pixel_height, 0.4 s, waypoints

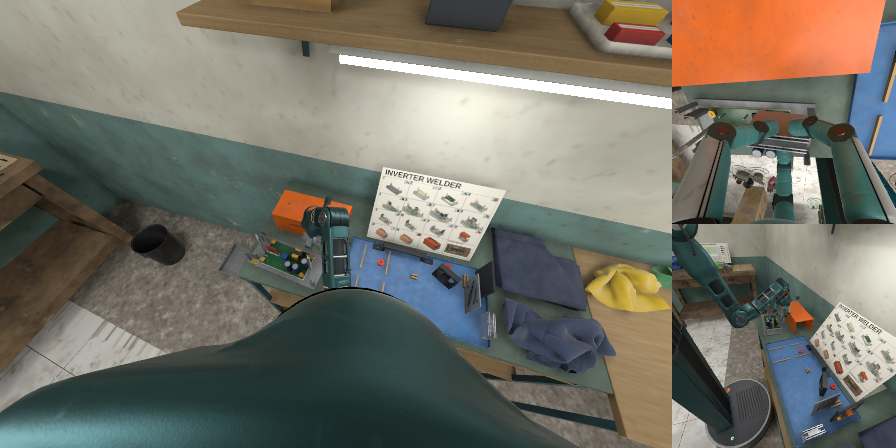R -75 709 393, -12 99 5, 60 11 -79, 22, tips 0 -16 148, 13 7 148, -24 14 153. Base. Camera 843, 0 84 54, 100 0 0

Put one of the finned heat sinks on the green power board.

R289233139500500501485t500508496i486492492m528484484
